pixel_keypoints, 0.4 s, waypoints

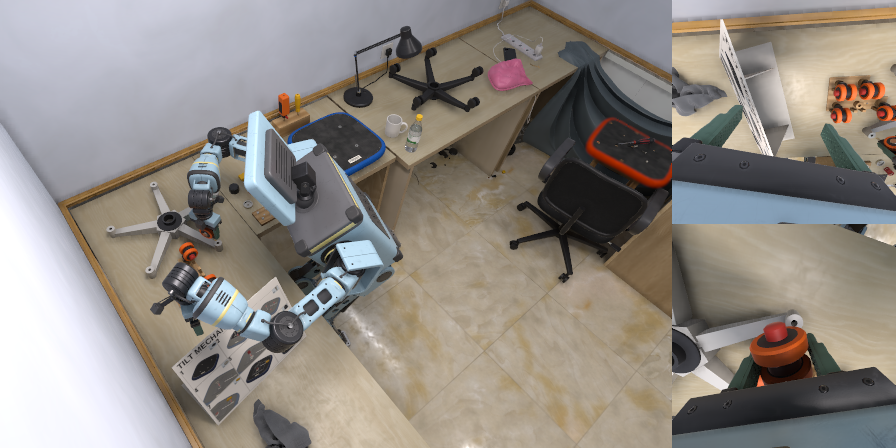R -503 35 1765, -6 60 80, 91 36 -21, 58. L -422 270 1326, -7 59 80, -38 -76 53, 110. Base. Camera 2333, 7 -60 -80

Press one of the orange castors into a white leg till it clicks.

R369486506368508505382518506 L351605500
